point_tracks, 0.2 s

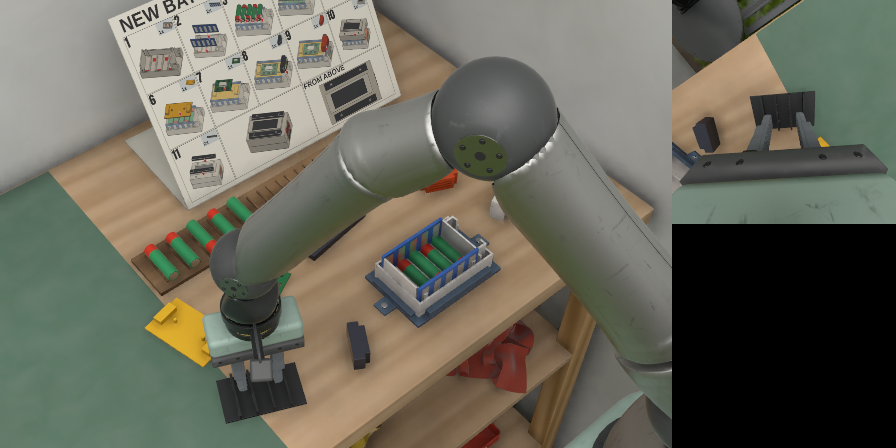R -96 189 1189, 0 66 75, -96 21 -18, 34. Base. Camera 1065, 0 -66 -75
0: (251.8, 318.0, 1.099)
1: (279.2, 368.9, 1.194)
2: (237.0, 379.1, 1.184)
base: (0.000, 0.000, 0.000)

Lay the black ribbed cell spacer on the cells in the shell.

0: (252.7, 323.6, 1.111)
1: (279.7, 373.6, 1.206)
2: (238.0, 383.6, 1.196)
